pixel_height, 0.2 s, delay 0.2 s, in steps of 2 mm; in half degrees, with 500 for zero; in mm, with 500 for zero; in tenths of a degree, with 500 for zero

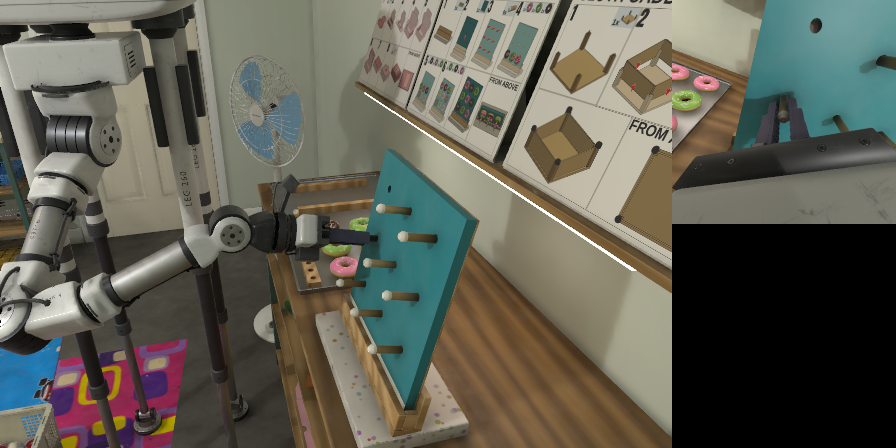R 34 405 769, 94 22 24, 32 -56 -77, 14. Base. Camera 1430, -1 44 90, 100 2 0

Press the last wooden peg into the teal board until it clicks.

R357237513500500500510 B500500500
